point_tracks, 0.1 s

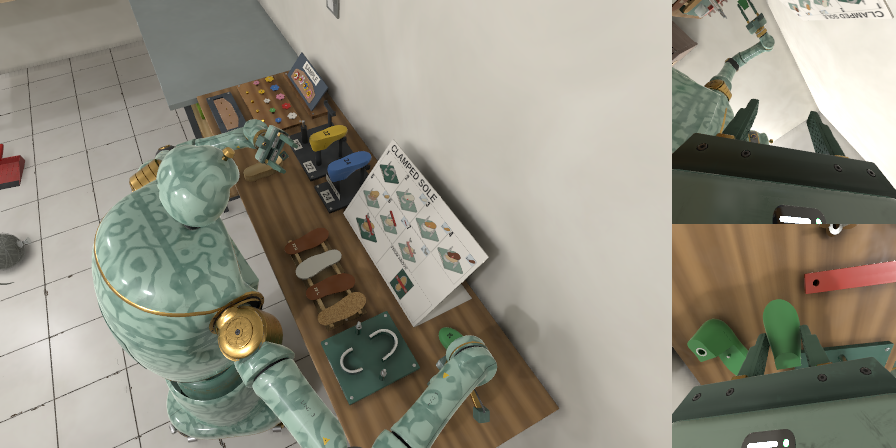R 253 376 935, 0 57 82, -85 43 -30, 44. L -139 -189 1157, 57 47 -68, 46 -86 -21, 68. Base. Camera 1059, 0 -57 -82
0: (458.2, 372.7, 0.836)
1: (455.9, 379.2, 0.944)
2: (434.3, 394.5, 0.925)
10: (267.0, 142.5, 1.239)
11: (292.8, 142.5, 1.148)
12: (279.3, 170.4, 1.167)
base: (0.000, 0.000, 0.000)

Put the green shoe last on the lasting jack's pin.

0: (463.0, 366.2, 0.823)
1: (460.6, 378.8, 0.924)
2: (437.9, 383.6, 0.918)
10: (267.0, 142.5, 1.239)
11: (292.9, 142.5, 1.148)
12: (279.4, 170.4, 1.167)
